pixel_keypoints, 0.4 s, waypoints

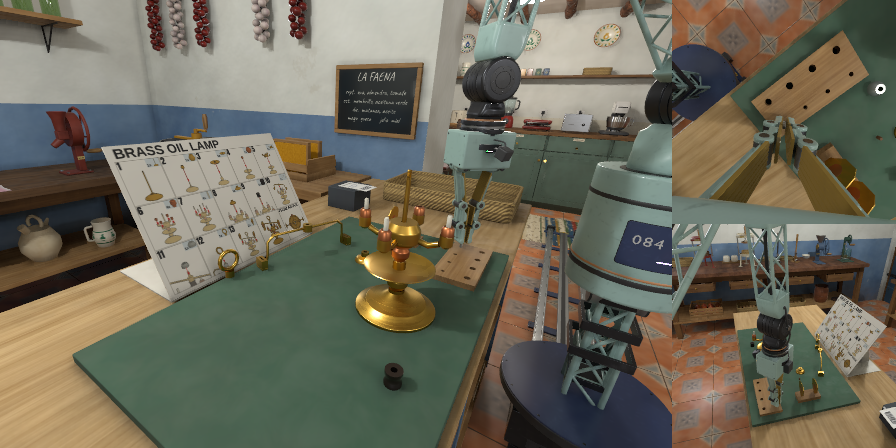R 309 22 793, -3 94 35, -98 4 -20, 6. Camera 355, 3 -94 -35

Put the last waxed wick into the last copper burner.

R634409452628485454620485456
